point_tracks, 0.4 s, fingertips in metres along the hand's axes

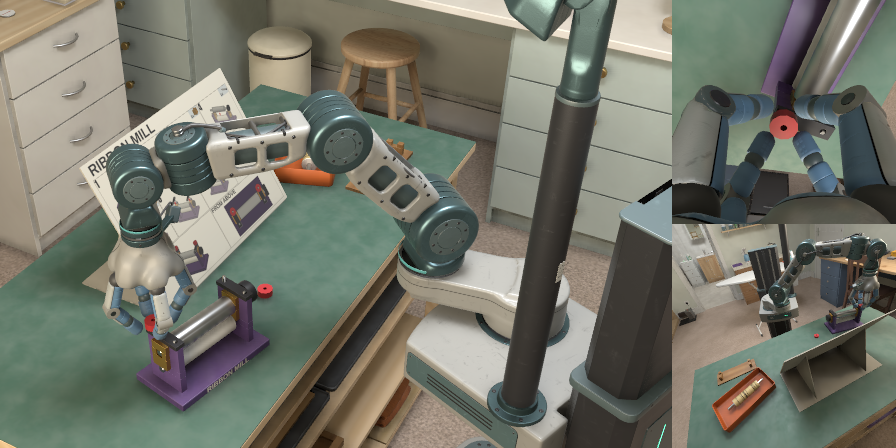R -280 146 1411, -2 81 59, 47 53 -71, 34, tips 0 -27 158, 27 0 157, 0 26 157, -27 0 157. Base. Camera 1090, 2 -81 -59
0: (144.3, 256.4, 1.341)
1: (146.8, 307.3, 1.431)
2: (158.3, 328.6, 1.392)
3 thumb: (0.000, -0.027, 0.158)
4 index: (0.027, 0.000, 0.157)
5 middle: (0.000, 0.026, 0.157)
6 ring: (-0.027, 0.000, 0.157)
base: (0.000, 0.000, 0.000)

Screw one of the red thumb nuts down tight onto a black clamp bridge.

0: (144.6, 257.0, 1.340)
1: (143.4, 309.1, 1.428)
2: (161.6, 327.8, 1.394)
6 ring: (-0.026, 0.000, 0.157)
